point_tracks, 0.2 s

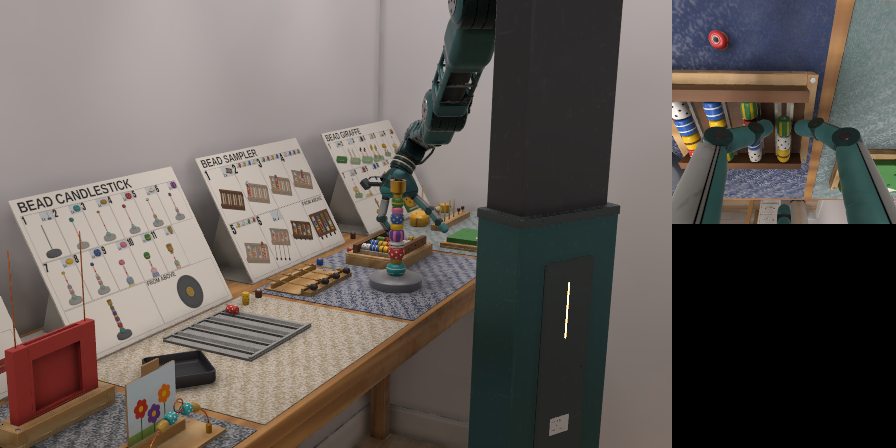R 160 22 2162, 5 98 19, 85 -15 51, 92, tips 0 -24 152, 20 12 152, -100 58 134. Base. Camera 560, 1 -97 -23
0: (397.7, 183.7, 2.139)
1: (381.1, 235.3, 2.134)
2: (417.9, 228.3, 2.191)
3: (0.000, -0.024, 0.152)
4: (0.020, 0.012, 0.152)
5: (-0.100, 0.058, 0.134)
base: (0.000, 0.000, 0.000)

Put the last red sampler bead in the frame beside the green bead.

0: (394.4, 174.6, 2.130)
1: (377.6, 226.4, 2.125)
2: (414.7, 219.7, 2.181)
4: (0.021, 0.011, 0.152)
5: (-0.100, 0.058, 0.133)
